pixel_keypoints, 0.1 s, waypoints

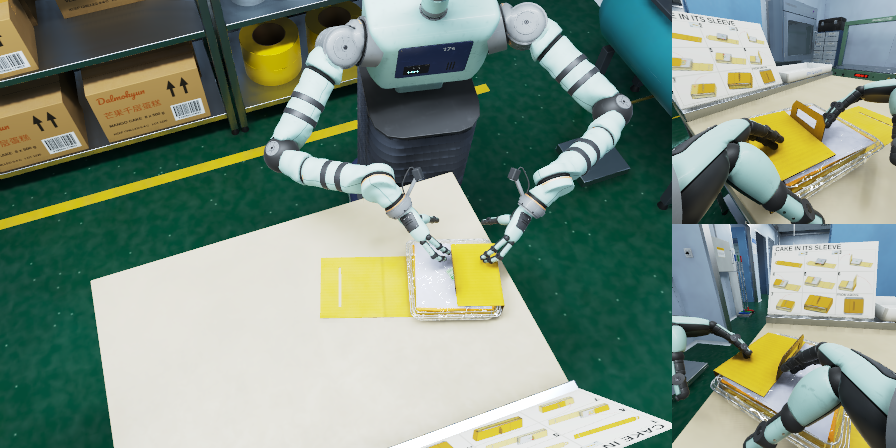R 244 32 1454, 72 28 63, 14 83 -54, 81, tips 13 -11 103, 18 79 106, 3 89 105. L 349 37 1459, -68 33 66, 13 -83 55, 81, tips 13 11 103, 18 -89 104, 3 -89 105. Base. Camera 1335, -3 -53 -84

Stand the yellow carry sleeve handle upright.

R570498500598492500608547500t500500500i500499500m500500500 L691499502646496502646550504t500500500i500500500m495502501 B500501500
